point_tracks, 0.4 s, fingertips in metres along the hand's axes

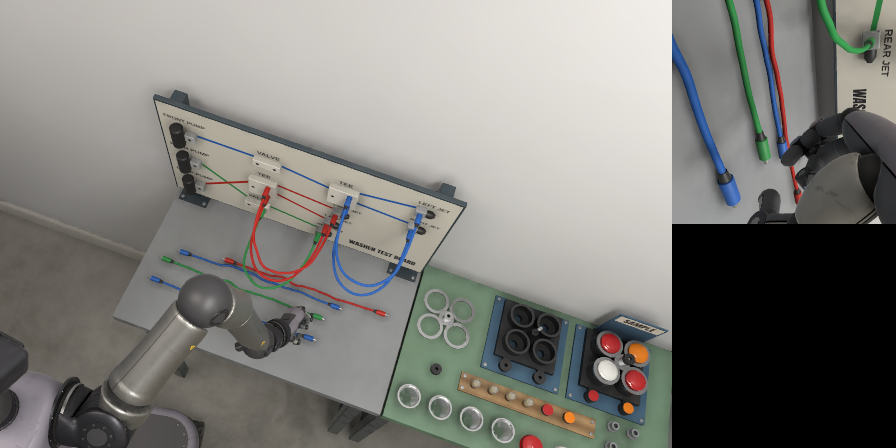R -79 259 1423, 42 51 75, 26 -86 44, 13, tips 15 22 90, 15 58 92, 5 37 62, -8 34 55. Base. Camera 1443, 11 -43 -89
0: (278.4, 309.3, 1.333)
1: (300.6, 335.5, 1.416)
2: (304.4, 322.7, 1.431)
3 thumb: (0.015, 0.022, 0.090)
4 index: (0.015, 0.058, 0.092)
5 middle: (0.005, 0.037, 0.062)
6 ring: (-0.008, 0.034, 0.055)
base: (0.000, 0.000, 0.000)

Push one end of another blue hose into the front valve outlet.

0: (278.3, 309.4, 1.337)
1: (299.9, 336.3, 1.419)
2: (304.2, 323.7, 1.434)
3 thumb: (0.015, 0.021, 0.090)
5 middle: (0.005, 0.037, 0.063)
